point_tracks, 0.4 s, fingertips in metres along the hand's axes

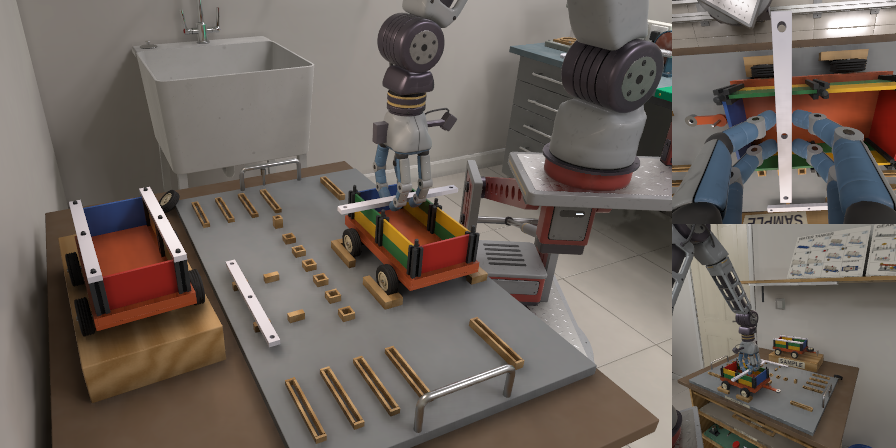R 107 -45 950, -1 88 48, 39 45 -81, 14, tips 18 -14 147, 18 16 146, -18 16 146, -18 -15 146. Base. Camera 546, 1 -87 -48
0: (403.6, 127.3, 0.892)
1: (394.2, 191.8, 0.964)
2: (404.0, 200.1, 0.936)
3 thumb: (0.018, -0.014, 0.147)
4 index: (0.018, 0.016, 0.146)
5 middle: (-0.018, 0.016, 0.146)
6 ring: (-0.018, -0.015, 0.146)
base: (0.000, 0.000, 0.000)

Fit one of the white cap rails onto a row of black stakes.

0: (403.6, 127.4, 0.892)
1: (396.2, 193.5, 0.958)
2: (401.9, 198.3, 0.942)
3 thumb: (0.018, 0.010, 0.133)
4 index: (0.018, -0.020, 0.126)
5 middle: (-0.018, -0.020, 0.126)
6 ring: (-0.018, 0.020, 0.126)
